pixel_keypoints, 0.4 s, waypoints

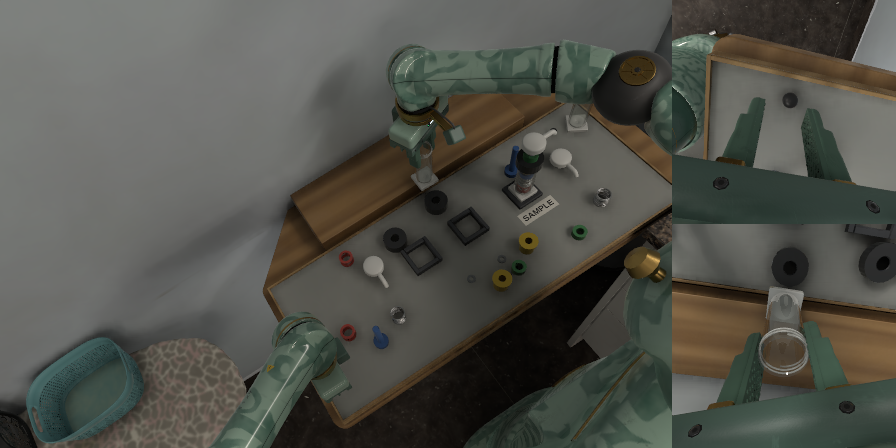R 158 -131 969, 20 45 87, -60 76 -25, 34. L -8 263 919, 18 45 88, -50 -73 47, 33. Base. Camera 978, -19 -45 -87

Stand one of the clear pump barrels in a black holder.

R576425439589464446573495446 L480700500 B500500500
